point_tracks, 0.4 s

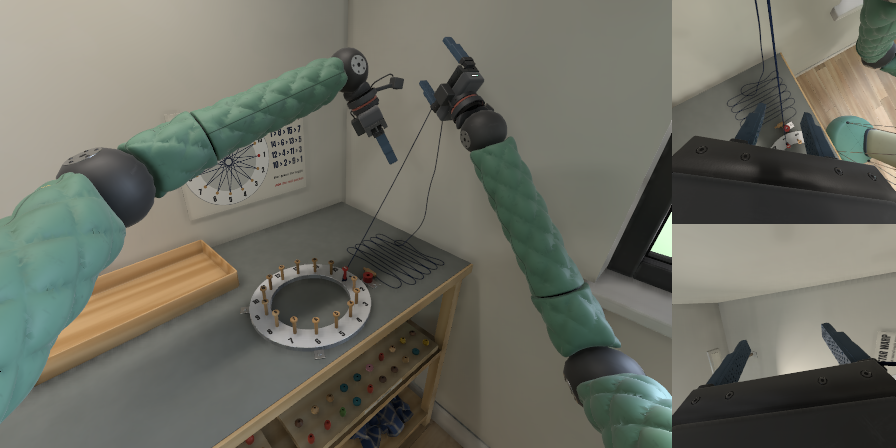R 231 -366 743, -34 -86 38, -25 48 84, 100. L 129 -166 768, 50 77 39, -3 47 -88, 50. Base. Head -6 27. Camera 550, 0 -88 -47
0: (461.0, 101.3, 0.697)
1: (449.5, 39.3, 0.692)
2: (423.0, 85.8, 0.793)
10: (365.9, 107.6, 0.721)
11: (390.9, 157.8, 0.738)
12: (387.4, 149.7, 0.799)
base: (0.000, 0.000, 0.000)
head: (-0.098, 0.480)

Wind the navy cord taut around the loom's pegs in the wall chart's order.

0: (463.2, 95.3, 0.695)
1: (451.6, 33.2, 0.690)
2: (424.8, 80.6, 0.791)
10: (377.4, 122.8, 0.742)
11: (401.2, 170.5, 0.764)
12: (397.6, 162.6, 0.816)
head: (-0.100, 0.480)
